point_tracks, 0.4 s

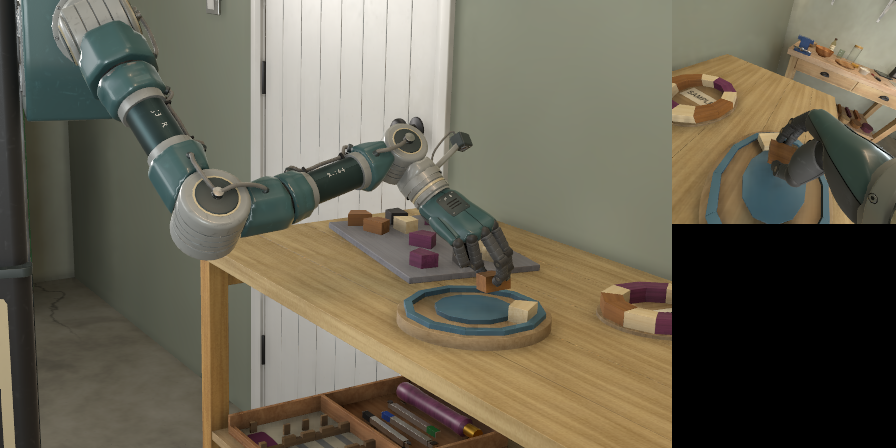R 228 72 1643, 35 88 33, 52 11 -85, 27, tips 15 25 124, 24 67 125, 6 68 125, -10 42 56, -22 42 51. Base. Camera 565, 2 -97 -25
0: (464.5, 199.5, 1.604)
1: (479.8, 269.5, 1.663)
2: (500.2, 274.0, 1.623)
3: (0.015, 0.025, 0.124)
4: (0.024, 0.067, 0.125)
5: (0.006, 0.068, 0.125)
6: (-0.010, 0.042, 0.056)
7: (-0.022, 0.042, 0.051)
base: (0.000, 0.000, 0.000)

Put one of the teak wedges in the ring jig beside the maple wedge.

0: (480.2, 211.3, 1.558)
1: (499.9, 284.1, 1.608)
2: (514.2, 287.3, 1.581)
3: (0.017, 0.044, 0.118)
4: (0.023, 0.056, 0.122)
5: (0.006, 0.059, 0.122)
6: (-0.011, 0.042, 0.056)
